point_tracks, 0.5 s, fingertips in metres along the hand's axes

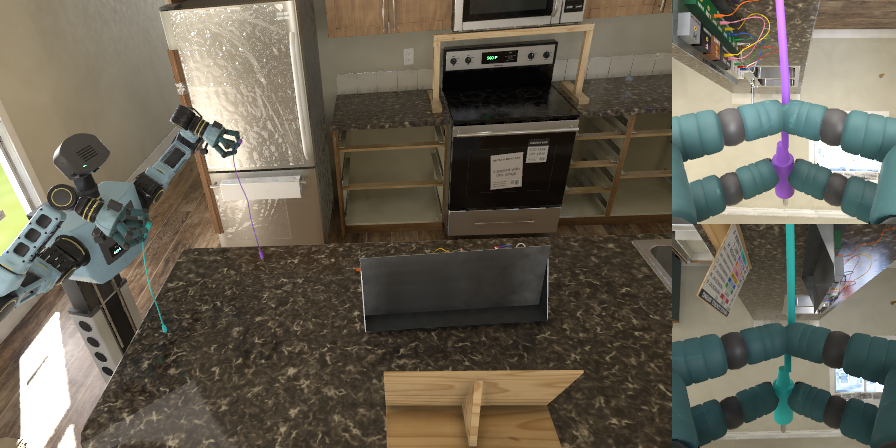R -482 31 1252, 86 43 26, 2 -54 84, 0, tips 19 -4 108, 19 6 108, -19 9 107, -19 -10 107. L -331 -258 1682, 86 47 19, 11 -54 83, 0, tips 19 4 107, 19 -6 107, -19 -10 106, -19 10 106. Base. Camera 1146, -8 -84 -54
0: (104.1, 214.8, 1.221)
1: (148.3, 237.3, 1.244)
2: (150.9, 232.9, 1.261)
3 thumb: (0.019, -0.004, 0.108)
4 index: (0.019, 0.006, 0.108)
5 middle: (-0.019, 0.009, 0.107)
6 ring: (-0.019, -0.010, 0.107)
10: (208.9, 131.7, 1.659)
11: (240.9, 148.1, 1.690)
12: (239.3, 150.4, 1.673)
13 thumb: (0.019, 0.004, 0.107)
14 index: (0.019, -0.006, 0.107)
15 middle: (-0.019, -0.010, 0.106)
16 ring: (-0.019, 0.010, 0.106)
base: (0.000, 0.000, 0.000)

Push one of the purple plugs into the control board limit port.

0: (104.1, 214.8, 1.221)
1: (148.3, 237.3, 1.244)
2: (151.0, 232.9, 1.261)
3 thumb: (0.019, 0.008, 0.097)
4 index: (0.019, -0.013, 0.089)
5 middle: (-0.019, -0.008, 0.091)
6 ring: (-0.019, 0.007, 0.091)
10: (208.9, 131.7, 1.659)
11: (240.9, 148.0, 1.690)
12: (239.3, 150.4, 1.673)
13 thumb: (0.019, -0.008, 0.096)
14 index: (0.019, 0.011, 0.091)
15 middle: (-0.019, 0.006, 0.092)
16 ring: (-0.019, -0.006, 0.092)
base: (-0.059, 0.151, -0.111)
